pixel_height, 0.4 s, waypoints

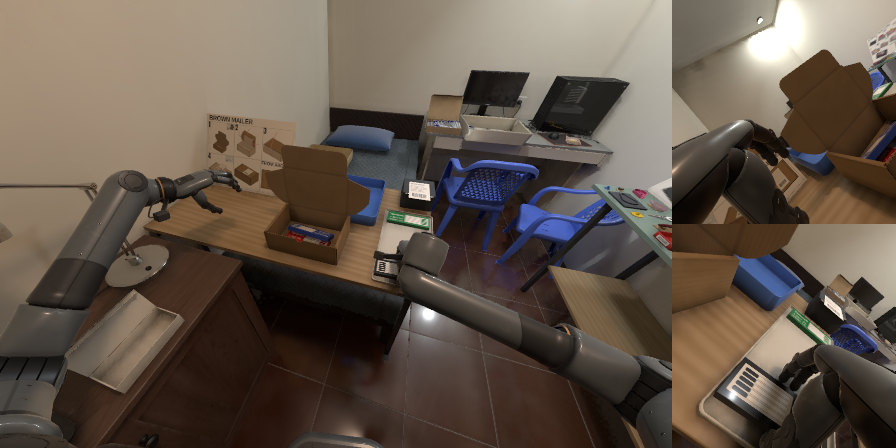R 189 534 397, 0 100 0, 27 1 96, 62, tips 17 8 124, 27 86 124, 6 87 124, -16 87 121. L -325 388 546, 34 85 40, -56 53 -64, 66, tips 17 -6 124, 27 -88 125, 6 -88 124, -16 -88 121. Base. Head 5 42. Camera 555, 0 67 74, 100 0 0

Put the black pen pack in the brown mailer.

R400268020500501500488t500507500i499493500m500495500r500495500 L226197167500500500501t500501500i500500500m500501500r500500500 B500500500
